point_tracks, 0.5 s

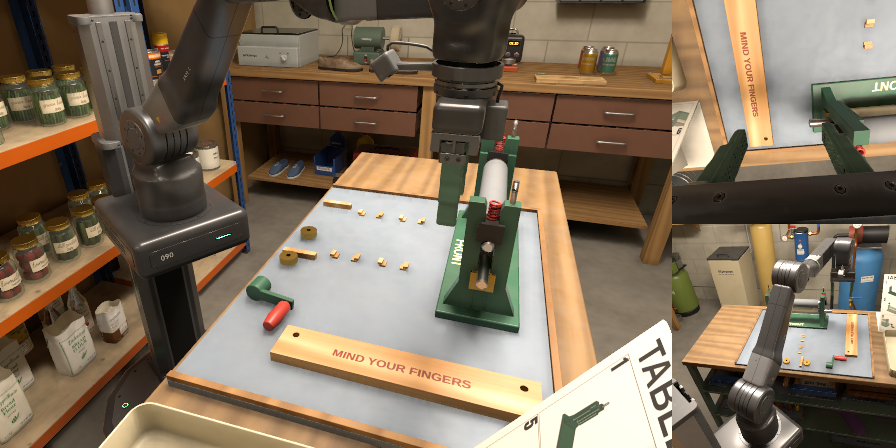R 135 -30 536, 1 88 47, 33 -45 83, 76. Base. Camera 468, -1 -88 -47
0: (463.2, 92.7, 0.479)
1: (445.6, 215.5, 0.496)
2: (455.3, 182.0, 0.576)
base: (0.000, 0.000, 0.000)

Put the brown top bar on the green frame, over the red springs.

0: (411.2, 184.6, 0.474)
1: (395.0, 305.7, 0.490)
2: (411.9, 259.4, 0.570)
